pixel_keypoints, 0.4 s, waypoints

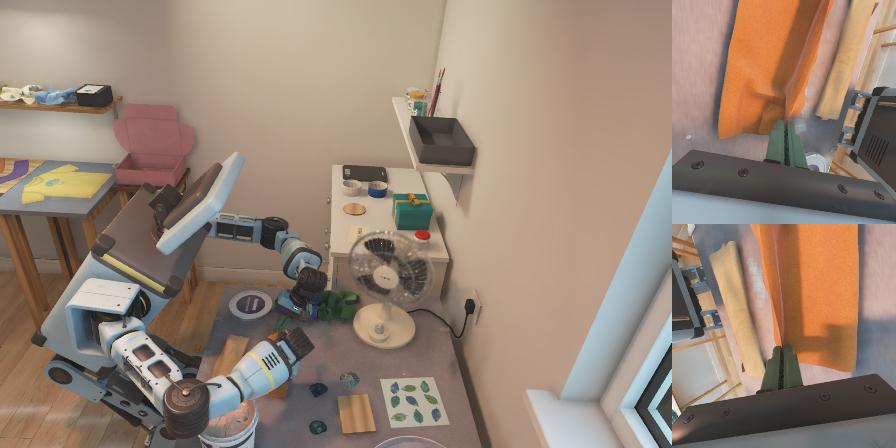R -212 435 1360, -54 59 60, 83 49 26, 3. L -186 335 1528, -55 79 28, -83 -49 -26, 2. Base. Camera 1129, 6 -85 -52

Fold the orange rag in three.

R448704505422726502431733504 L465617504439654502447661504 B500500500
